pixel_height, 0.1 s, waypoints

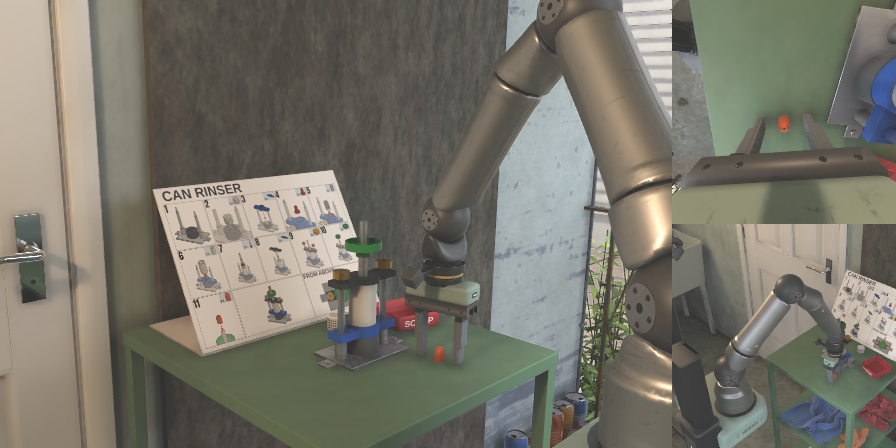R 172 433 1061, 0 100 0, -81 0 59, 55. Camera 450, 0 20 98, 100 -1 0

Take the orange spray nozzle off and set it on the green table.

R439350017500500500512
